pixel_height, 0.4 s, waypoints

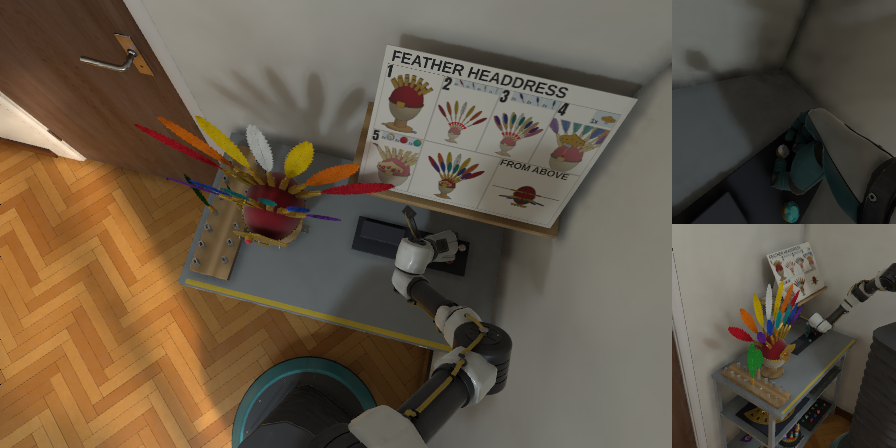R 291 1161 293, -1 98 21, 97 -4 22, 17, tips 17 24 106, 17 69 108, 7 43 74, -10 40 66, -21 40 59. Base. Camera 1171, 1 96 28, 100 -1 0

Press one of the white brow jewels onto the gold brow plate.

R433240007500500500498t500502500i501498500m500500499r500500499l500500500 B500500500
